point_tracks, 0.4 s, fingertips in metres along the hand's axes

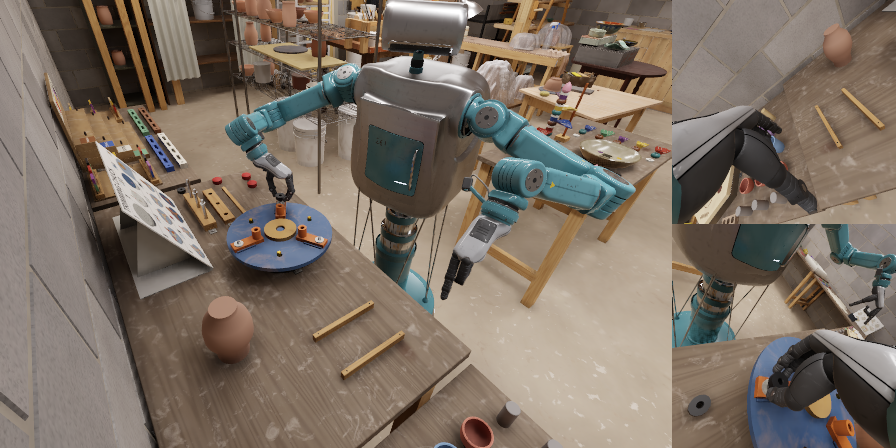R -170 -90 1054, -4 79 61, 92 27 -29, 22, tips 15 26 124, 24 62 126, 7 64 125. L 246 108 682, -3 79 62, 65 -45 61, 72, tips 15 12 123, 16 -106 124, 6 -44 74. Base. Camera 706, 3 -79 -61
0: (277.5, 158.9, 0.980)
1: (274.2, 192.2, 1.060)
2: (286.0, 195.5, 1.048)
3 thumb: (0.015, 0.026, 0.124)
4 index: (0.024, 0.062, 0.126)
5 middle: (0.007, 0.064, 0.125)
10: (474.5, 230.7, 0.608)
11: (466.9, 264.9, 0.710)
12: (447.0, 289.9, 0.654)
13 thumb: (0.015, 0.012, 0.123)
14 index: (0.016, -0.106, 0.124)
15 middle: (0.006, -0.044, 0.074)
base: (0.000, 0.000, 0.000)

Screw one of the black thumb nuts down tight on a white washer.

0: (277.7, 161.6, 0.985)
1: (276.5, 195.2, 1.063)
2: (284.0, 197.3, 1.055)
3 thumb: (0.017, 0.040, 0.121)
4 index: (0.023, 0.054, 0.124)
5 middle: (0.006, 0.058, 0.123)
13 thumb: (0.016, 0.011, 0.124)
14 index: (0.016, -0.105, 0.124)
15 middle: (0.006, -0.044, 0.075)
